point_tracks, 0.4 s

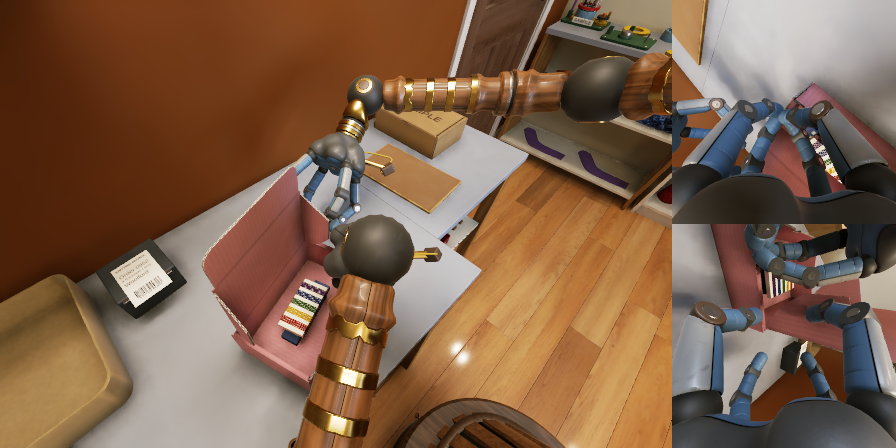R -47 -18 646, -40 92 -7, -80 -38 -46, 86, tips 0 -53 179, 55 -1 179, 0 53 179, -53 0 179. L 44 72 630, -1 15 99, 72 69 -10, 0, tips 0 3 170, 14 -1 178, 3 -14 178, -14 -1 178. Base. Camera 623, -1 -64 -77
0: (335.2, 162.7, 0.654)
1: (333.0, 224.0, 0.670)
2: (290.5, 204.0, 0.622)
3: (0.000, -0.053, 0.179)
4: (0.055, -0.001, 0.179)
5: (0.000, 0.053, 0.179)
6: (-0.053, 0.000, 0.179)
10: (362.0, 255.7, 0.512)
11: (359.9, 261.8, 0.629)
12: (352.8, 255.0, 0.631)
13: (0.000, 0.003, 0.170)
14: (0.014, -0.001, 0.178)
15: (0.003, -0.014, 0.178)
16: (-0.014, -0.001, 0.178)
base: (0.000, 0.000, 0.000)

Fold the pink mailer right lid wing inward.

0: (329.3, 166.7, 0.640)
1: (323.7, 227.7, 0.652)
2: (287.1, 211.0, 0.612)
3: (0.000, -0.044, 0.179)
4: (0.045, 0.000, 0.179)
5: (0.000, 0.042, 0.179)
6: (-0.044, 0.000, 0.179)
10: (360.8, 257.8, 0.524)
11: (359.5, 264.4, 0.641)
12: (352.5, 257.7, 0.643)
13: (0.000, 0.010, 0.177)
14: (0.008, 0.000, 0.175)
15: (0.000, -0.007, 0.175)
16: (-0.008, 0.000, 0.175)
